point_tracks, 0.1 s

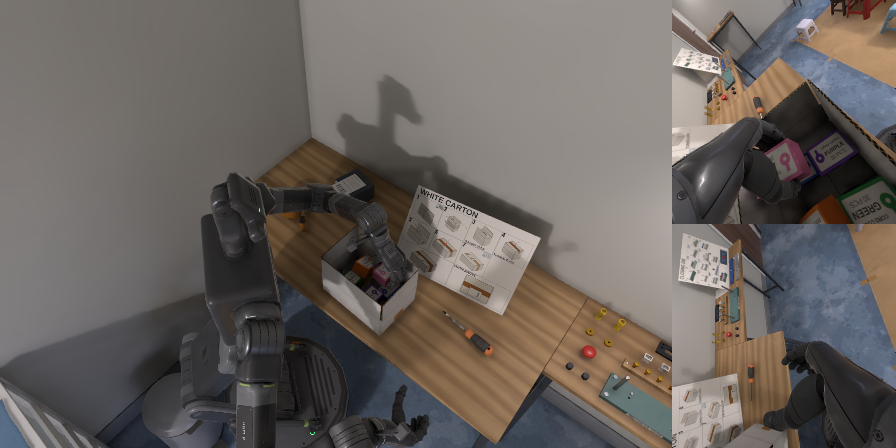R 178 419 1116, 42 -44 79, 53 83 18, 76, tips 15 1 125, 21 92 125, 4 92 125, -12 93 122, -28 93 108. L 154 160 1540, -7 54 84, -70 -63 35, 50, tips 15 -13 124, 21 -78 126, 4 -79 125, -12 -79 121, -28 -77 109. Base. Camera 2273, -3 -62 -78
0: (395.5, 446.5, 1.021)
1: (401.7, 388.5, 1.107)
2: (422.6, 420.1, 1.125)
3: (0.015, 0.001, 0.125)
4: (0.021, 0.092, 0.125)
5: (0.004, 0.092, 0.125)
6: (-0.012, 0.093, 0.122)
7: (-0.028, 0.093, 0.108)
10: (389.4, 255.1, 1.439)
11: (375.4, 266.0, 1.552)
12: (391.5, 280.7, 1.527)
13: (0.015, -0.013, 0.124)
14: (0.021, -0.078, 0.126)
15: (0.004, -0.079, 0.125)
16: (-0.012, -0.079, 0.121)
17: (-0.028, -0.077, 0.109)
base: (0.000, 0.000, 0.000)

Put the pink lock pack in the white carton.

0: (395.5, 446.5, 1.021)
1: (401.8, 388.6, 1.107)
2: (422.6, 420.1, 1.124)
3: (0.015, 0.002, 0.125)
7: (-0.028, 0.095, 0.108)
10: (389.9, 261.5, 1.477)
11: (377.9, 273.2, 1.587)
12: (390.3, 284.5, 1.568)
13: (0.015, -0.032, 0.121)
14: (0.021, -0.068, 0.124)
15: (0.004, -0.074, 0.124)
16: (-0.012, -0.076, 0.122)
17: (-0.028, -0.076, 0.110)
